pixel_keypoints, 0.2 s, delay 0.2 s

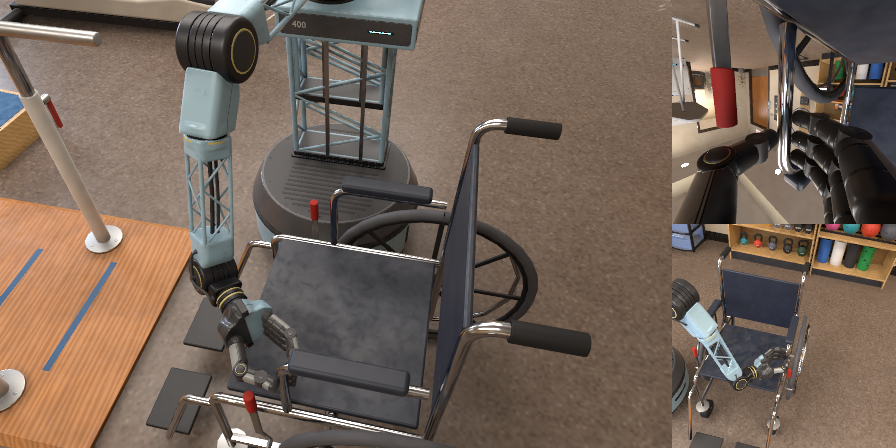R -107 287 962, 57 66 -49, 82 -43 37, 16, tips 0 -20 175, 30 18 178, 0 19 178, -30 20 179. Camera 1523, 0 -67 -74

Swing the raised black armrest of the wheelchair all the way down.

R402629507421710508440694512t500496500i500503499m500503499r500504500
